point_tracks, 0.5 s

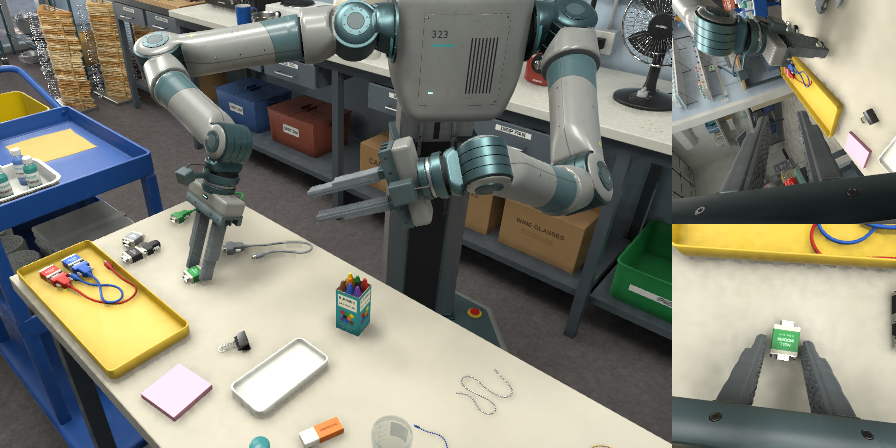R -270 87 1089, -28 91 29, -66 -40 64, 41. L -24 -33 879, -92 20 33, 32 88 36, 32. Camera 680, 0 -84 -54
0: (211.8, 211.0, 1.054)
1: (206.6, 274.0, 1.070)
2: (191.3, 259.9, 1.109)
10: (392.0, 185.5, 0.840)
11: (325.4, 216.7, 0.889)
12: (314.7, 187.8, 0.870)

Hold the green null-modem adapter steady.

0: (212.2, 211.3, 1.055)
1: (201.8, 269.4, 1.084)
2: (196.5, 264.6, 1.097)
10: (392.0, 185.3, 0.840)
11: (325.5, 216.5, 0.889)
12: (314.8, 187.6, 0.870)
